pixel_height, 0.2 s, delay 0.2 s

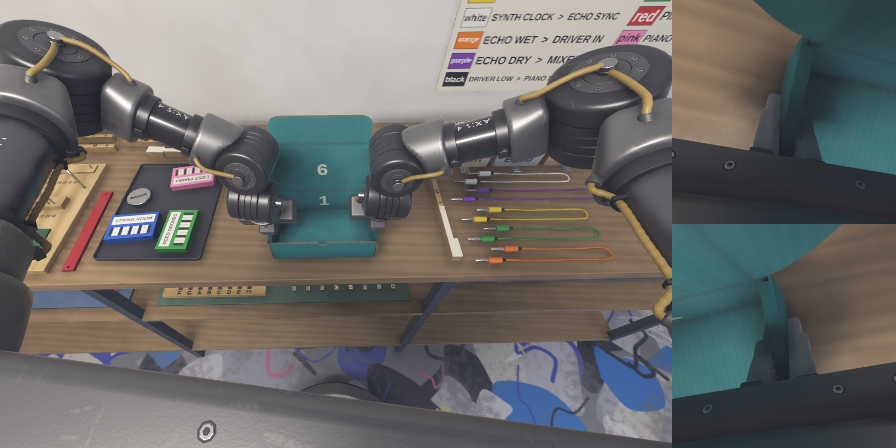R 82 568 428, -1 87 48, 100 0 2, 10. L -138 577 419, -1 89 45, 100 0 2, 9. Base. Head 7 55. Camera 599, 0 82 58, 100 0 0

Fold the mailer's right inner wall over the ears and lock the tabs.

R369218010504500500498 L277218021502500500491 B500500500
